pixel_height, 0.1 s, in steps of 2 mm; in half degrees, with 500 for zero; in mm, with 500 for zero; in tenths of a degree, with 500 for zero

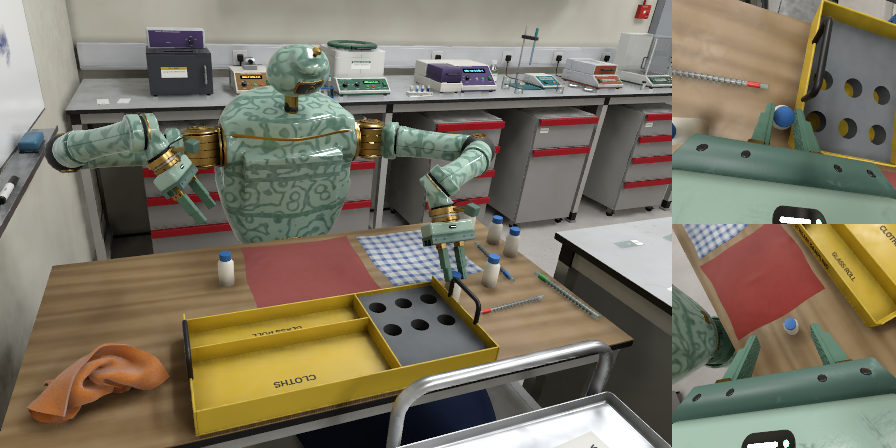R -270 477 1004, 57 82 -1, -3 1 -100, 71. L 296 583 946, 19 82 -54, -94 0 -34, 26. Base. Camera 1462, 2 44 90, 100 -5 0

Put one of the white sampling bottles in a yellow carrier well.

R204209493 L456268447500500500498 B500500500
